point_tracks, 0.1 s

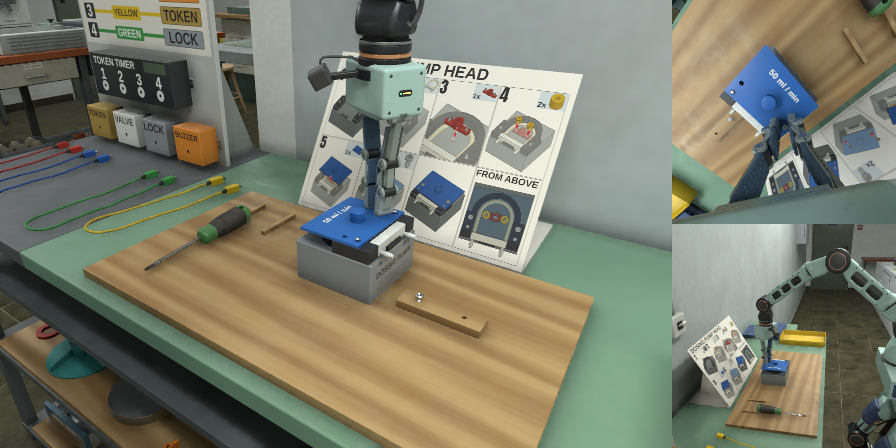R 60 -37 675, 0 89 46, -46 -40 79, 15. Base. Camera 1191, 0 -89 -45
0: (381.4, 110.5, 0.620)
1: (384.6, 201.0, 0.661)
2: (371.3, 192.0, 0.689)
base: (0.000, 0.000, 0.000)

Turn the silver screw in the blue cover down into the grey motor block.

0: (380.7, 110.6, 0.624)
1: (378.1, 199.0, 0.670)
2: (376.3, 193.2, 0.687)
